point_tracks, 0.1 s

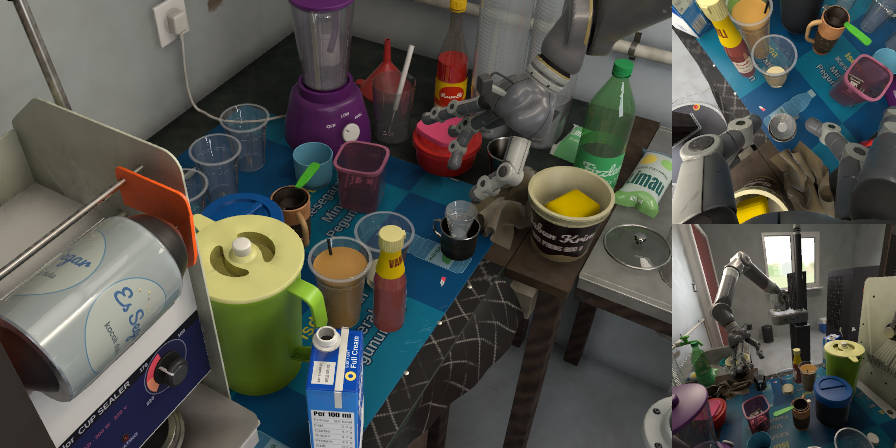R 208 -79 1165, -52 73 44, -30 -64 71, 59, tips 0 -42 176, 30 125 157, 0 40 178, -30 123 159. Camera 900, -3 -74 -67
0: (516.6, 111.2, 1.112)
1: (479.2, 187.6, 1.137)
2: (457.7, 157.5, 1.193)
3: (0.000, -0.042, 0.176)
4: (0.030, 0.125, 0.157)
5: (0.000, 0.040, 0.178)
6: (-0.030, 0.123, 0.159)

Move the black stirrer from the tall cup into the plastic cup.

0: (516.6, 110.2, 1.112)
1: (479.3, 186.9, 1.137)
2: (457.5, 156.5, 1.193)
3: (0.000, -0.044, 0.176)
6: (-0.030, 0.125, 0.157)
